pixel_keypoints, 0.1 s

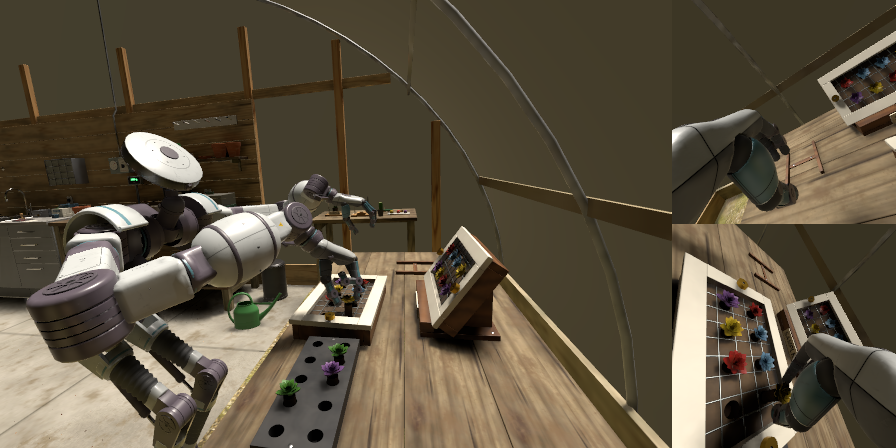R 29 197 856, 23 97 -12, 87 -15 48, 22, tips 21 29 153, 22 88 154, 9 54 86. L 111 11 1288, 40 91 15, -92 38 11, 50, tips 21 -23 154, 33 -93 154, 9 -93 154. Base. Camera 445, -6 -98 -18

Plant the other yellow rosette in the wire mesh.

R499548502505615505515610500t500502499i500498500m500500501 L515462500517508501535496499t500500500i500500500m500499500
